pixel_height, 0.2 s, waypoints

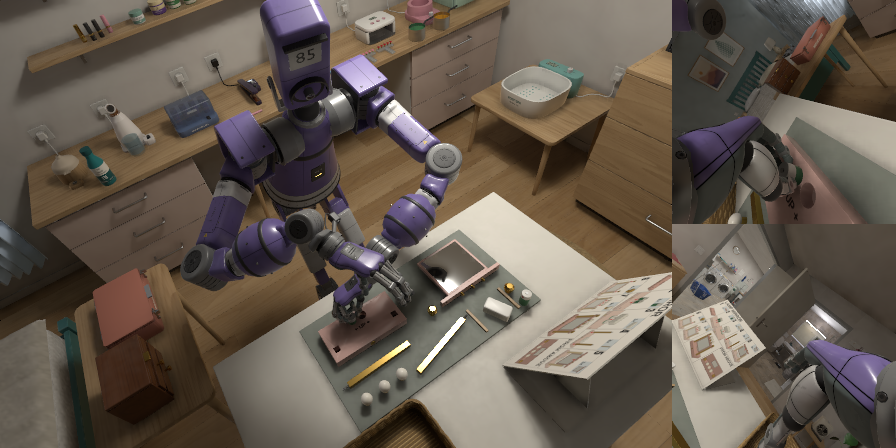R -8 749 439, 34 86 -39, 78 -49 -39, 96, tips 15 -12 123, 21 106 124, 4 106 125, -13 107 122. L -114 1022 533, 0 94 -34, 96 10 27, 18, tips 15 -29 124, 24 -61 125, 5 -63 125, -10 -43 56. Base. Camera 1087, -12 75 65, 99 15 0

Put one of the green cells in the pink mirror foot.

R384291338t500500500i500500500m500500500r500500500 L350315061500500500485t502476492i498512496m501509496r500500500 B500500500
